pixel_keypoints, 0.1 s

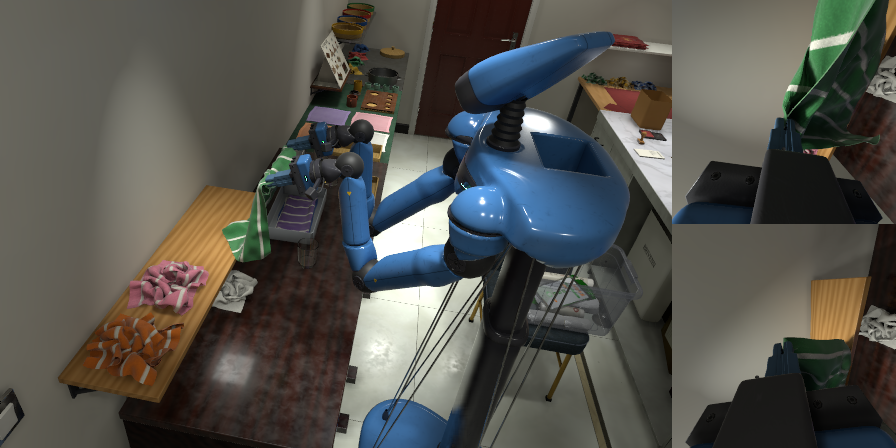R -137 -245 1580, -95 13 27, 27 77 58, 2. L -176 -119 1387, -95 14 28, 27 82 51, 3. Base. Camera 1247, 7 -82 -57

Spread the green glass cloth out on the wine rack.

R492371500453375498457388502 L476423500435437499434430502 B492504500
